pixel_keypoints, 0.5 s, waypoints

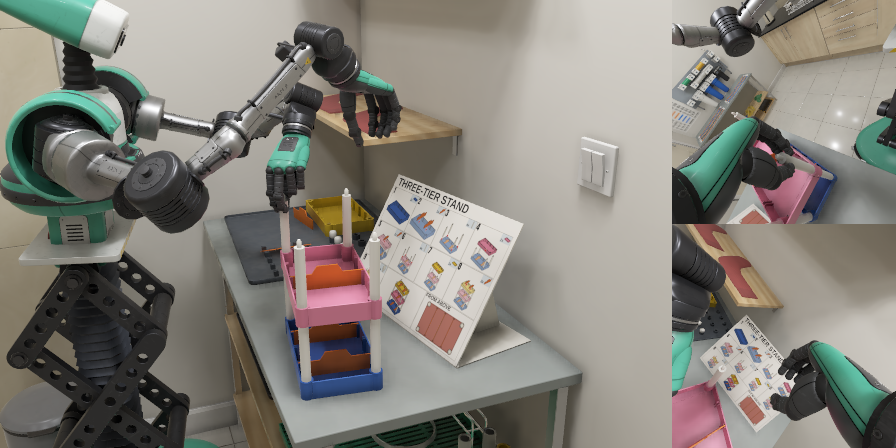R 56 -162 1165, 14 88 45, 64 -43 64, 29, tips 15 25 124, 21 69 125, 4 69 125, -12 70 122, -28 72 109. L -105 -40 1289, 4 94 35, 30 -34 89, 9, tips 15 -35 124, 24 -58 125, 6 -60 125, -10 -43 56, -22 -42 51. Base. Camera 694, -4 -94 -34

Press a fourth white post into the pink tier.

R521267500520373499539357501t500500500i500500500m500500500r500500500l500500500 L443386502450469504444477500t500501500i500498500m500498500r500500500l500500500 B500500500
